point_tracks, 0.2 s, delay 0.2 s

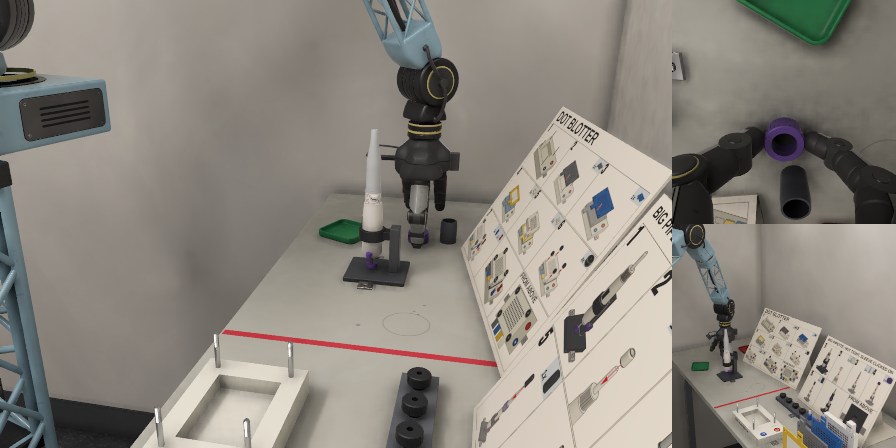R 157 11 1166, -1 94 34, 22 -33 92, 35, tips 0 -30 176, 30 125 157, 0 28 178, -30 124 157. Base. Camera 1250, 0 -94 -34
0: (421.5, 167.1, 1.126)
1: (416.8, 234.1, 1.141)
2: (419.5, 224.3, 1.191)
3: (0.000, -0.030, 0.176)
4: (0.030, 0.125, 0.157)
5: (0.000, 0.028, 0.178)
6: (-0.030, 0.124, 0.157)
base: (0.000, 0.000, 0.000)

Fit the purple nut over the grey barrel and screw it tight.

0: (422.1, 159.2, 1.120)
1: (417.8, 225.0, 1.144)
2: (419.7, 218.4, 1.178)
3: (0.000, -0.011, 0.169)
4: (0.030, 0.112, 0.167)
5: (0.000, 0.000, 0.167)
6: (-0.030, 0.114, 0.165)
